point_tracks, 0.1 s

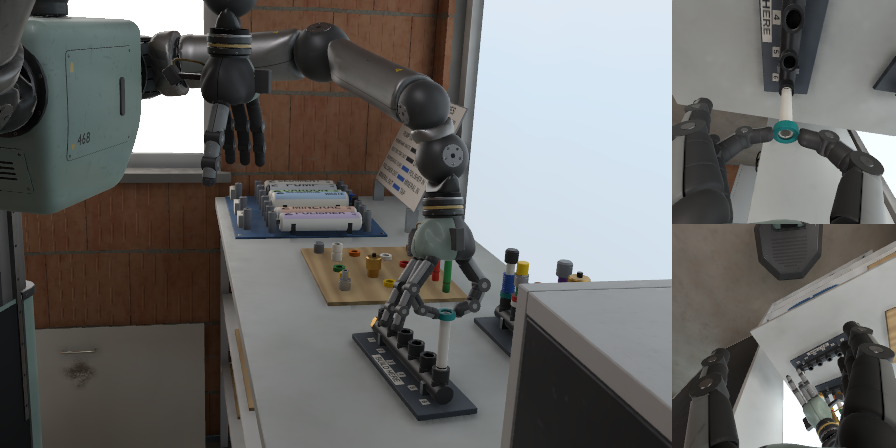R -149 -84 1074, -4 96 27, 20 -25 95, 126, tips 0 -75 145, 23 74 147, 0 74 147, -23 74 147. L 159 137 1128, 2 100 1, 95 -3 30, 23, tips 0 23 129, 23 -85 142, 0 -18 131, -23 -84 142. Base. Camera 573, 4 -96 -27
0: (228.2, 74.8, 1.042)
1: (208.8, 172.5, 1.004)
2: (244.0, 153.6, 1.143)
3: (0.000, -0.075, 0.145)
4: (0.023, 0.074, 0.147)
5: (0.000, 0.074, 0.147)
6: (-0.023, 0.074, 0.147)
10: (442.2, 234.8, 1.126)
11: (457.6, 316.1, 1.134)
12: (430.4, 318.0, 1.122)
13: (0.000, 0.023, 0.129)
14: (0.023, -0.085, 0.142)
15: (0.000, -0.018, 0.131)
16: (-0.023, -0.084, 0.142)
base: (0.000, 0.000, 0.000)

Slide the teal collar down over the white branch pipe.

0: (228.2, 74.8, 1.042)
1: (208.8, 172.4, 1.004)
2: (244.0, 153.7, 1.143)
10: (442.1, 239.5, 1.128)
11: (452.7, 321.0, 1.134)
12: (435.1, 322.2, 1.125)
13: (0.000, 0.020, 0.127)
14: (0.023, -0.084, 0.142)
15: (0.000, -0.013, 0.129)
